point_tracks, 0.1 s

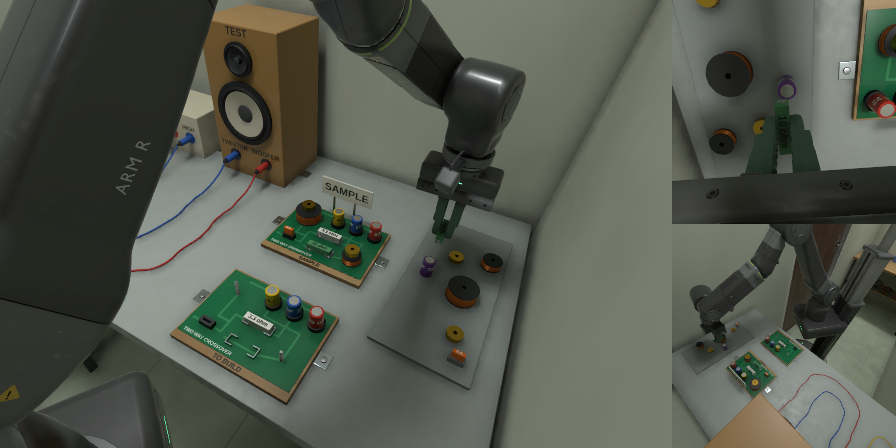R 178 7 612, -4 75 66, -89 -33 32, 11. Base. Camera 1310, 5 -75 -66
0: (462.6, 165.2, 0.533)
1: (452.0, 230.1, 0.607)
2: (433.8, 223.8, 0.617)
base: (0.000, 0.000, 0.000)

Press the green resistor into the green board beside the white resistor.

0: (429.3, 175.4, 0.508)
1: (417.9, 241.7, 0.583)
2: (407.5, 235.4, 0.592)
base: (0.000, 0.000, -0.001)
